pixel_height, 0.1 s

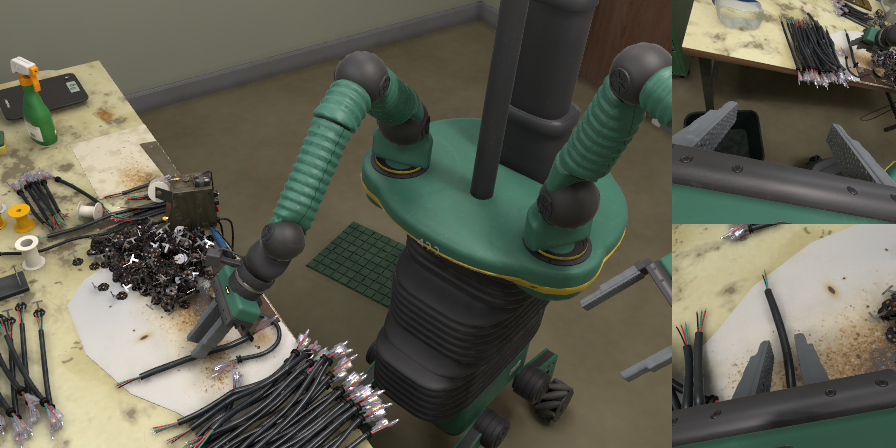R -241 1019 854, -60 77 -22, -34 0 94, 28. L 405 821 704, -74 66 -8, -28 -20 94, 110. Base. Camera 1061, 0 65 76, 100 -1 0

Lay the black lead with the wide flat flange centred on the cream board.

R197348029500500500500 L609336240500500500500 B500500500
